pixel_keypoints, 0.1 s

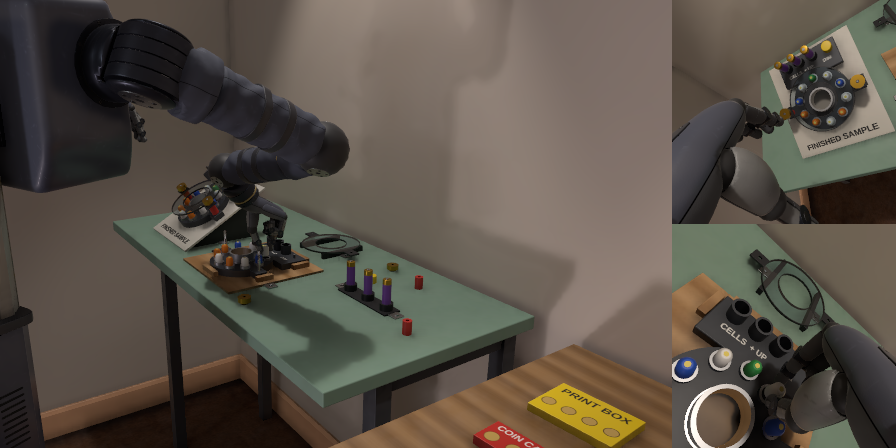R -161 52 1458, -1 96 29, 78 -17 60, 4, tips 17 33 124, 16 58 126, 7 45 63, -10 43 56, -22 42 51. L -521 -203 1533, -1 96 29, -66 22 -72, 96, tips 15 12 123, 21 -106 124, 4 -106 125, -13 -107 122, -28 -104 102. Base. Camera 526, 1 -96 -29

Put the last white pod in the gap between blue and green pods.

R428463501427539503433537500t502514496i502486495m500499500r500499500l501500500 L281299500 B500500500
